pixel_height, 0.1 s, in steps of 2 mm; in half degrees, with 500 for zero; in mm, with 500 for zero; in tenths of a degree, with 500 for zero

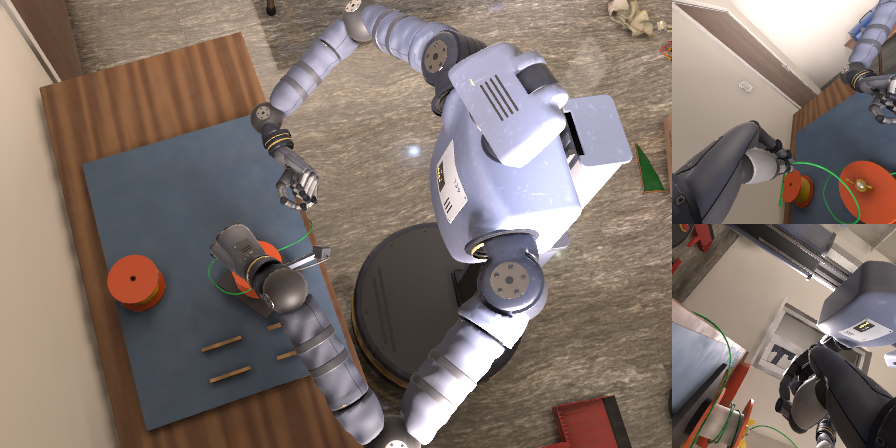R -74 1427 589, -20 16 -97, 97 -7 -21, 0, tips 17 41 107, 20 49 108, 6 45 63, -10 43 56, -22 42 51. L -180 1267 443, -35 92 16, 52 33 -78, 0, tips 16 -44 125, 24 -51 126, 7 -48 126, -10 -43 56, -22 -42 51. Base. Camera 2355, 1 93 36, 100 -1 0

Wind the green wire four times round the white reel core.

R278200464501503497501t502509494i502493494m500501499r500501499l500500499 L222225547498499507500t502475490i496514495m498512493r500500500l501501500 B500500500
